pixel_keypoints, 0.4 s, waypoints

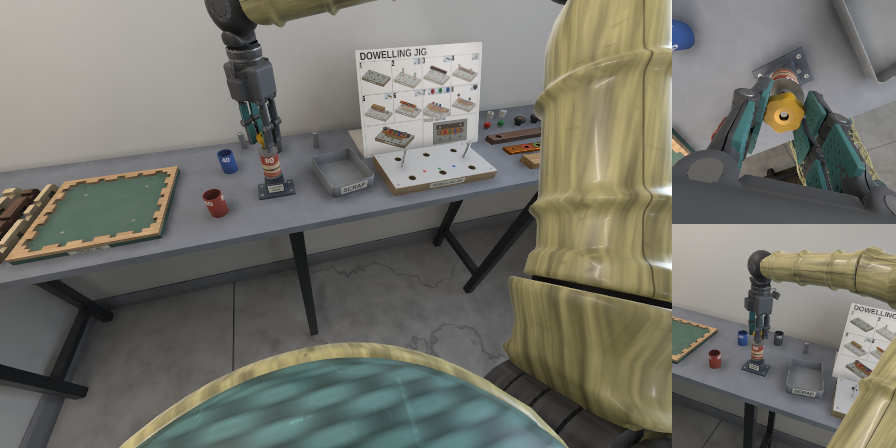R -168 -208 580, 1 67 74, 89 33 -31, 34. Camera 454, 0 -68 -74

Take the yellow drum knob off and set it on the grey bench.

R414280499418369472437363524
